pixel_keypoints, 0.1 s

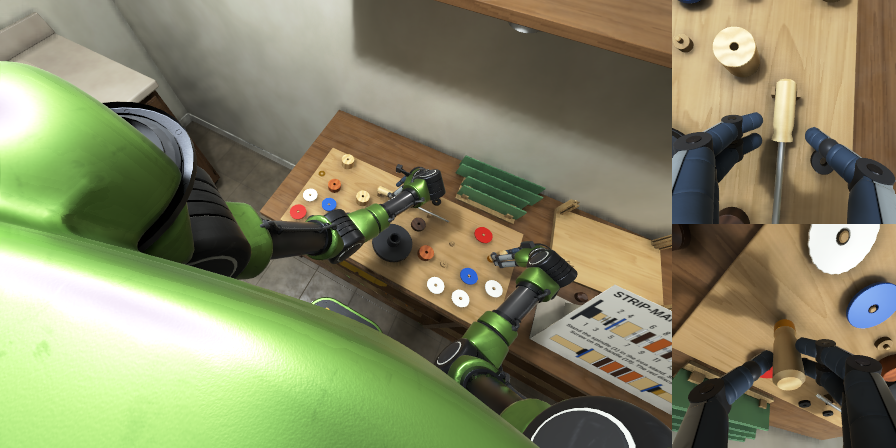R 570 107 855, -15 10 98, -90 39 -17, 20, tips 0 -17 145, 12 20 146, -12 20 146. L 234 -133 967, -37 17 91, 50 -79 35, 42, tips 0 30 145, 12 -29 146, -12 -29 146. Base. Camera 912, 0 -40 -91

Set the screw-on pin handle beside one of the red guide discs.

R695546500666542499660548502t500508497i500494498m500494498 L579431501t500500500i500500500m500500500 B500500500
